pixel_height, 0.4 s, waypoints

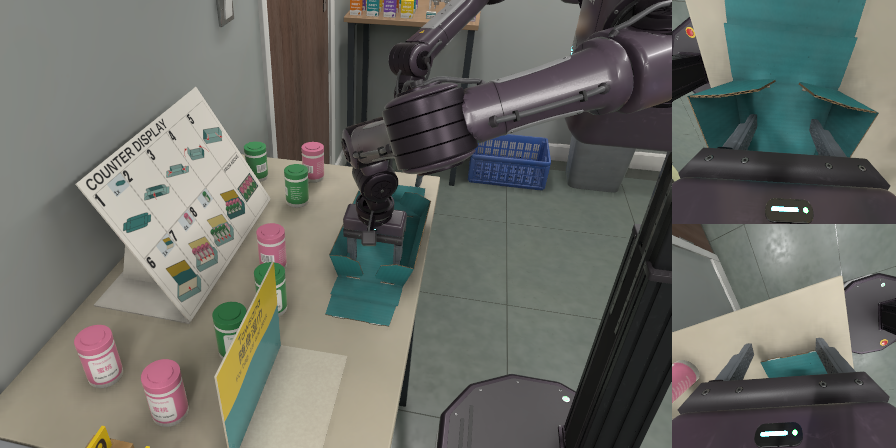R 150 682 1202, -8 99 6, 89 10 -44, 90. L 74 697 892, 4 99 16, -97 0 26, 76. Base. Camera 712, 0 57 82, 100 0 0

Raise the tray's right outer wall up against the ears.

R397171050496502498501 L374262006501500500500 B500500500
